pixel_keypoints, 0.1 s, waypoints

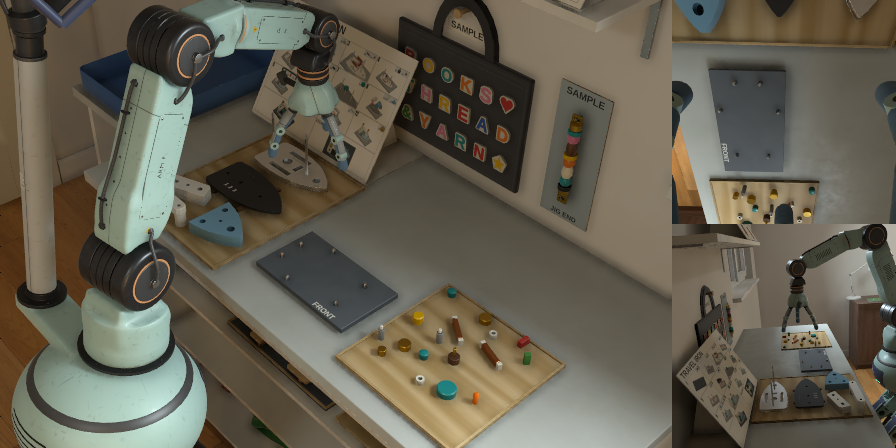R -43 -152 1843, 0 79 61, 98 -13 18, 142, tips 0 -82 147, 71 41 147, -71 41 147. Base. Camera 1261, 0 -78 -62

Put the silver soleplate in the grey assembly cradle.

R469284549433349566506371528 B500500500
